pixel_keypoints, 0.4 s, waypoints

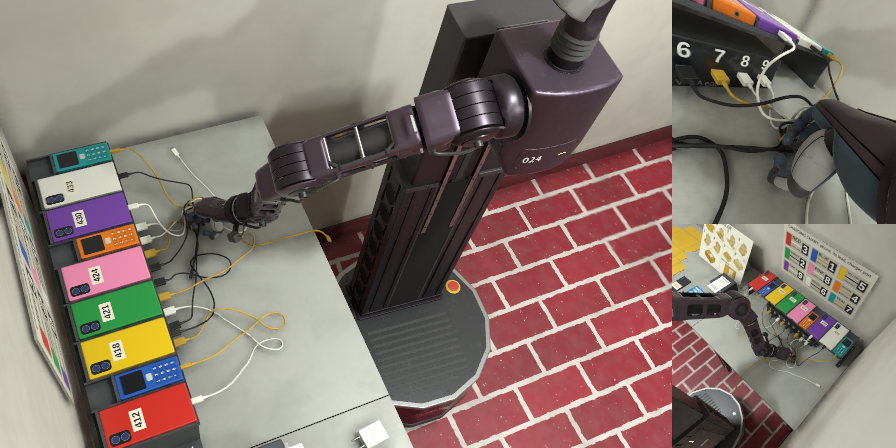R -304 17 1650, -40 59 70, -81 -59 4, 6, tips 15 26 90, 15 53 91, 6 37 62, -8 34 55, -18 33 50. Base. Camera 1450, 12 -52 -84

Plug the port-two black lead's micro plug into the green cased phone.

R379462502368515502361508502t500505500i501493500m500500500r500500500l500500500 B500500500
